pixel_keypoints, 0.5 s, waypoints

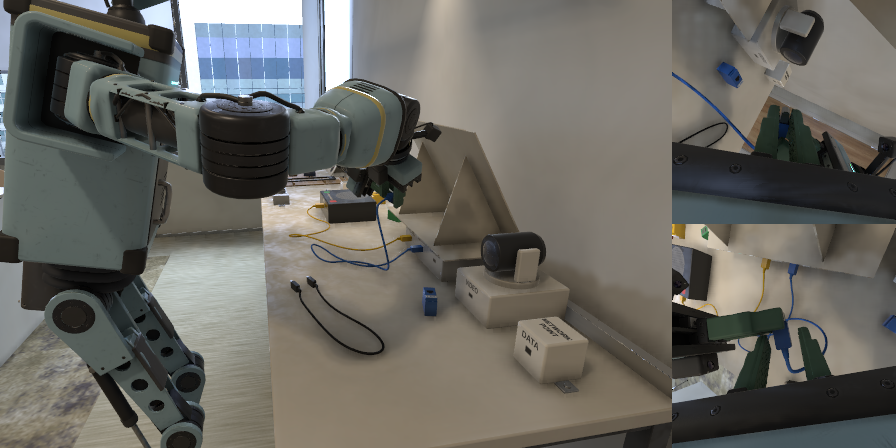R 113 -58 855, 9 59 80, 62 60 -51, 32. L 126 -62 880, 58 60 -55, 32 -79 -52, 12. Base. Camera 417, -1 -95 -31

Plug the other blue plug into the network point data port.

R554394502550453492557461511 L523411500560450504556461496 B500500500
